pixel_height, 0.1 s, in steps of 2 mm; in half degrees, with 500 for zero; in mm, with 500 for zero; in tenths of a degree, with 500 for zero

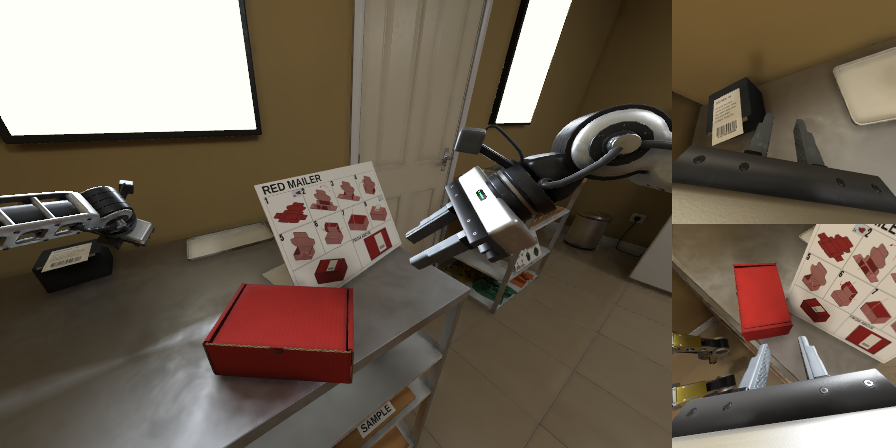R 122 174 285, -62 72 30, 11 -29 95, 40. L -531 281 501, -52 64 57, 84 49 22, 30. Base. Camera 1258, 0 43 90, 100 0 0

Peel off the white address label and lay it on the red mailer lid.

R417247542 L106240492480513521500 B500500500
